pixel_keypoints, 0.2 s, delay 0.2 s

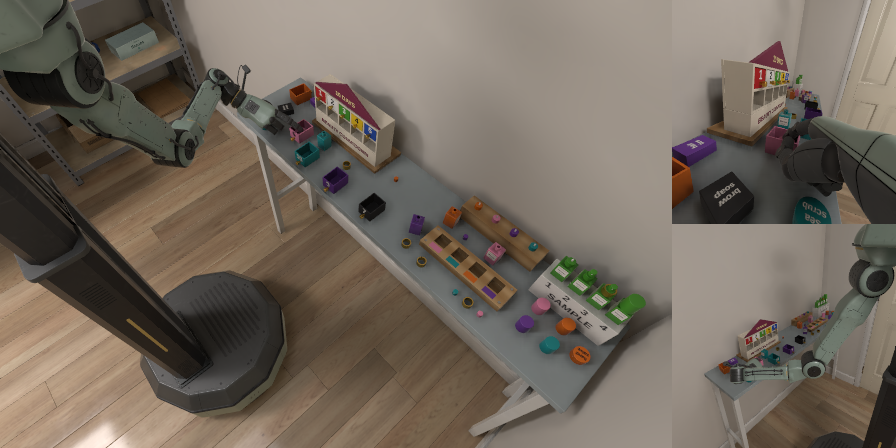R -181 -344 1430, 52 30 80, 64 49 -59, 0, tips 42 93 113, 38 133 144, 7 48 77, -13 45 71. Base. Camera 1008, -2 -55 -83

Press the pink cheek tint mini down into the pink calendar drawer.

R426325503447350503450354503t500500500i498497502m500500500r500500500 B500500500
